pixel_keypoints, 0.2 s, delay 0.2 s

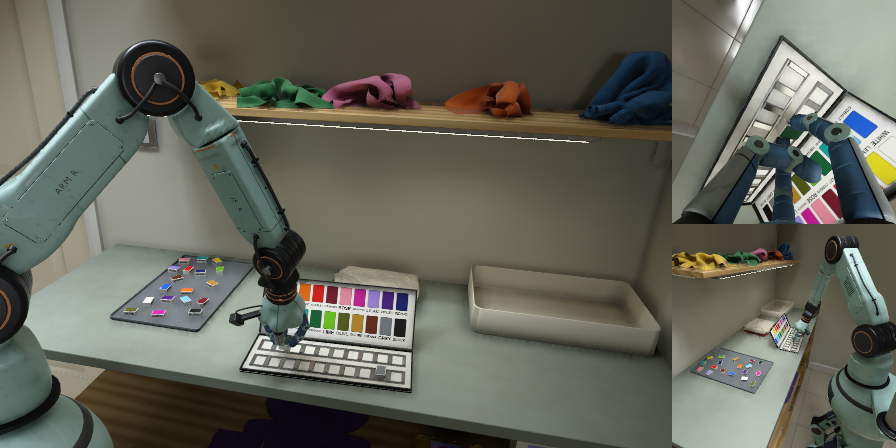R -109 248 1027, -4 77 63, 12 -62 77, 27, tips 0 28 102, 15 8 147, -16 8 147. Base. Camera 1476, 2 -93 -36

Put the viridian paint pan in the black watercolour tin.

R460640479464705489466685477t500500500i491499497m509499497 B500500500
